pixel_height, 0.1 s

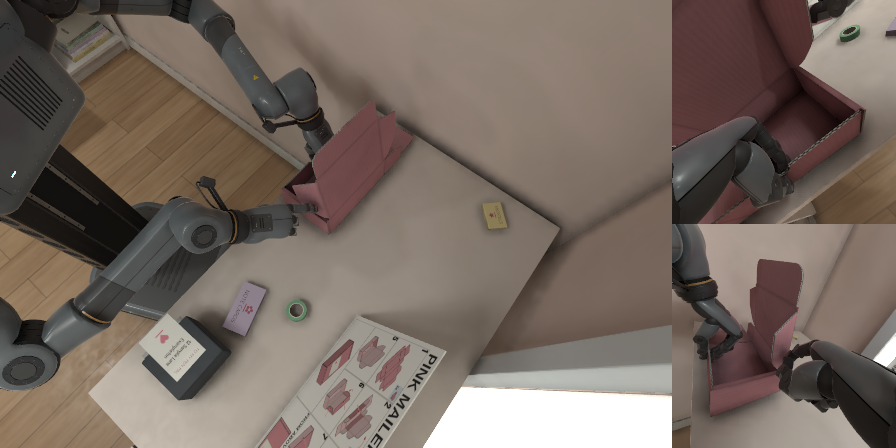R -96 770 329, 20 93 31, 97 -23 5, 0, tips 36 77 95, 29 108 121, 6 40 65, -13 37 60. L -31 843 504, -12 99 9, -74 -15 65, 0, tips 11 -27 123, 23 -40 121, 6 -42 122, -13 -48 121. Base. Camera 878, 1 92 38, 100 -1 0

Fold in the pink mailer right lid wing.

R294210109494506497500t500500500i500502499m500500500r500500501 L318168031500501501501t506473491i499518488m500503498r500500500 B500500500
